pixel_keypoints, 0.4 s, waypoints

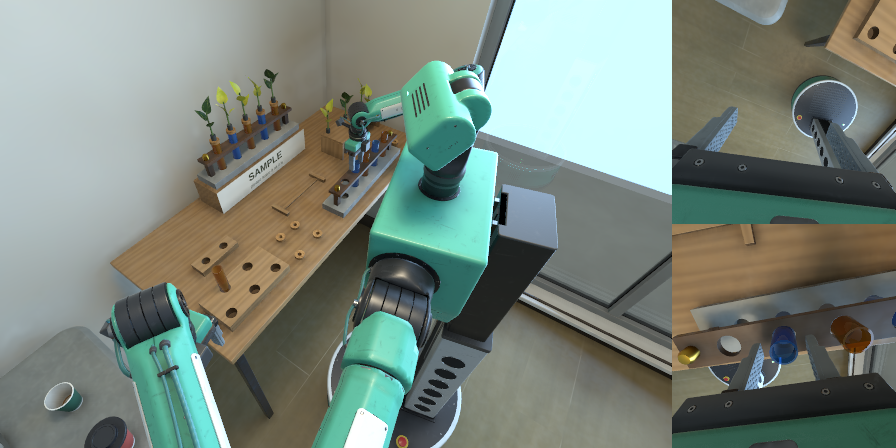R 79 -238 1363, -1 66 75, 55 -62 56, 52. L -241 258 612, 0 66 75, 35 -70 62, 110. Base. Camera 1852, 0 -66 -75

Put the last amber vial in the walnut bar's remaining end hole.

R515358455 L339676499383668500339775500 B500500500
